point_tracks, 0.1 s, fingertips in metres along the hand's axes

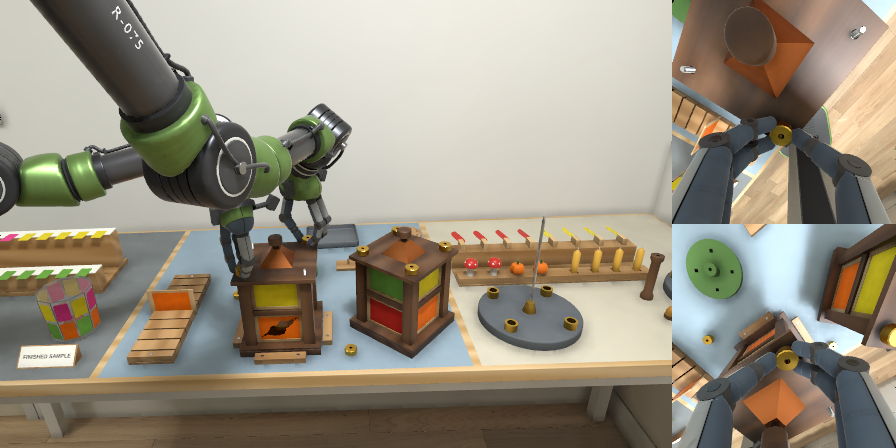R -62 27 976, 9 92 39, 87 12 -48, 14, tips 0 -15 144, 12 17 146, -12 16 146. L -174 81 868, 1 89 46, 49 40 -77, 14, tips 0 15 144, 12 -16 146, -12 -16 145. Base. Camera 624, -4 -91 -42
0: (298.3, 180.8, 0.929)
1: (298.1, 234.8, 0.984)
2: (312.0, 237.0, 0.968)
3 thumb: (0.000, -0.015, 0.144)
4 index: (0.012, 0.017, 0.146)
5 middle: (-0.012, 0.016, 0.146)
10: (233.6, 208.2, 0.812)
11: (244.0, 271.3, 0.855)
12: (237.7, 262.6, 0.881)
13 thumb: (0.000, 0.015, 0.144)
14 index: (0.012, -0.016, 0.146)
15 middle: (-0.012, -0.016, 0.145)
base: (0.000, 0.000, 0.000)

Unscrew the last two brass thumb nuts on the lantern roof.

0: (298.4, 180.0, 0.924)
1: (299.8, 235.3, 0.973)
2: (309.5, 233.9, 0.976)
3 thumb: (0.000, 0.012, 0.130)
4 index: (0.012, -0.007, 0.136)
5 middle: (-0.012, -0.006, 0.137)
10: (235.7, 206.1, 0.815)
11: (246.0, 266.9, 0.863)
12: (236.7, 264.7, 0.870)
13 thumb: (0.000, -0.011, 0.130)
14 index: (0.012, 0.007, 0.136)
15 middle: (-0.012, 0.005, 0.137)
